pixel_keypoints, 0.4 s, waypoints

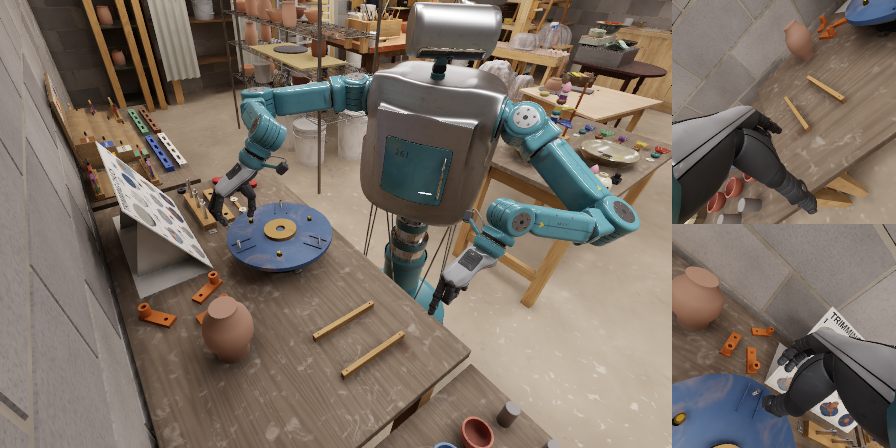R -248 -20 852, -2 79 61, -89 27 -38, 50, tips 15 15 124, 24 79 125, 6 79 125. L 255 168 768, -4 79 61, 79 -35 50, 72, tips 15 12 123, 16 -106 124, 6 -44 74. Base. Camera 706, 3 -79 -61

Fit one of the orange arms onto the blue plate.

R373475513397533498367532525t500499500i500500500m500500500 L625552500622596498599622502t500499501i500501500m500500501
